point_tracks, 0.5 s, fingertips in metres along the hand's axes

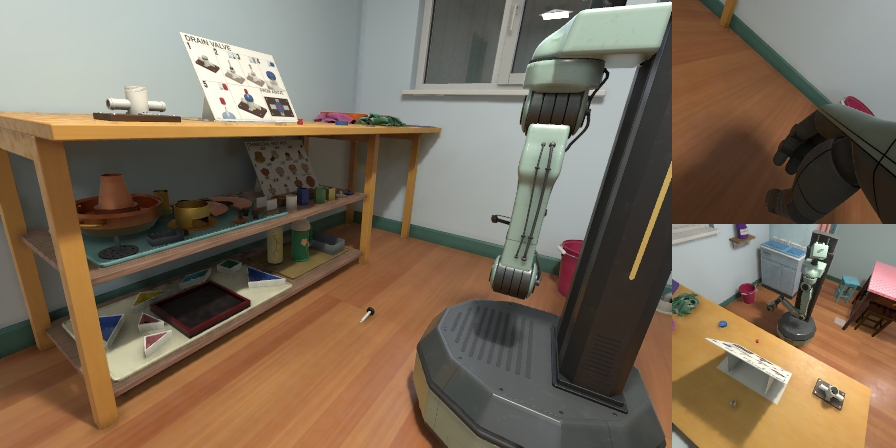R 664 133 1259, -5 95 31, 47 -25 85, 30, tips 19 32 148, 31 81 150, 8 81 150, -13 48 80. Base. Camera 836, 5 -95 -31
0: (515.2, 228.1, 1.222)
1: (508.1, 259.9, 1.238)
2: (508.4, 255.5, 1.280)
3 thumb: (0.019, 0.032, 0.148)
4 index: (0.031, 0.081, 0.150)
5 middle: (0.008, 0.081, 0.150)
6 ring: (-0.013, 0.048, 0.080)
base: (0.000, 0.000, 0.000)

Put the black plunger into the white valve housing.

0: (512.4, 239.8, 1.236)
1: (505.5, 271.1, 1.252)
2: (505.9, 266.4, 1.294)
5 middle: (0.008, 0.081, 0.149)
